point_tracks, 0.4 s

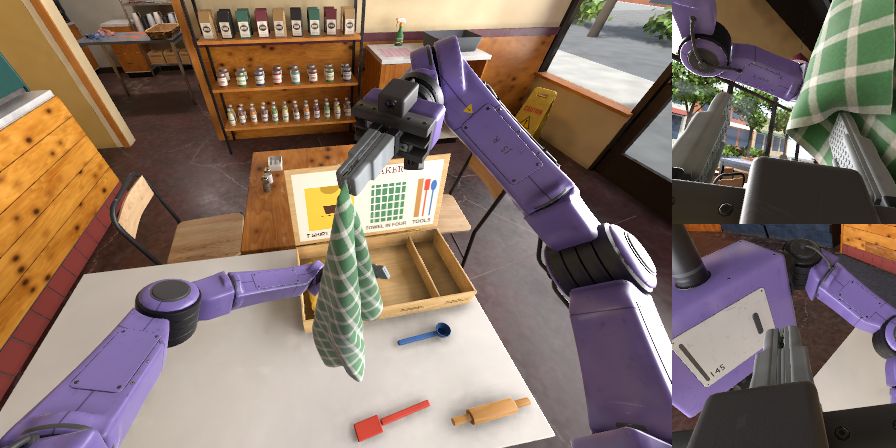R 17 -50 281, -58 73 -37, -80 -43 41, 3. L 65 123 512, 56 -9 -83, -68 53 -51, 80. Base. Head 0 46. Camera 798, 0 -70 -72
0: (404.6, 112.5, 0.324)
1: (360.1, 180.5, 0.276)
2: (342.5, 172.9, 0.285)
10: (334.2, 280.0, 0.611)
11: (351.6, 302.8, 0.487)
12: (382.7, 269.8, 0.538)
base: (0.000, 0.000, 0.000)
head: (-0.001, 0.799)

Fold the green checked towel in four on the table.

0: (406.9, 101.2, 0.315)
1: (362.2, 169.9, 0.266)
2: (342.2, 161.8, 0.276)
10: (342.5, 285.8, 0.615)
11: (351.6, 302.6, 0.486)
12: (387.0, 273.0, 0.532)
